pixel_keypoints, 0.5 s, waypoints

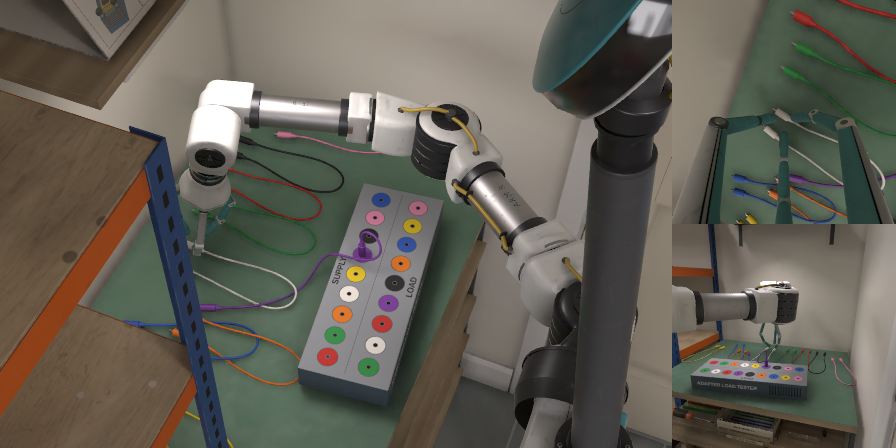R -246 21 1806, -20 52 83, 87 48 -9, 26, tips 0 -19 199, 17 9 199, -17 10 200. Base. Camera 1486, -1 -61 -79

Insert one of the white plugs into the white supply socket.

R366480517347522516373542516t500500500i501500501m500500500 B500500500
